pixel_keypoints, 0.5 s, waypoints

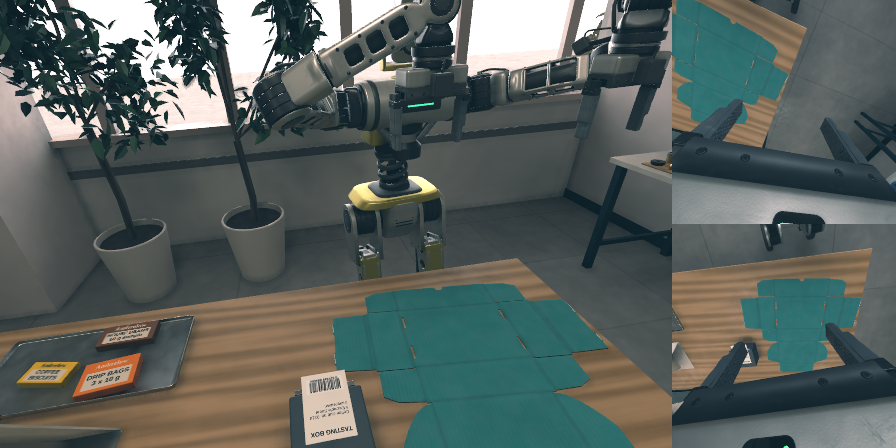R 167 -156 623, 6 88 48, 96 -18 21, 110. L 496 -176 619, 6 88 48, 96 -18 21, 110. Base. Camera 584, -6 -88 -48

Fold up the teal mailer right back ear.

R594265500557379500620365500 L793245500797348500741361500 B507500391
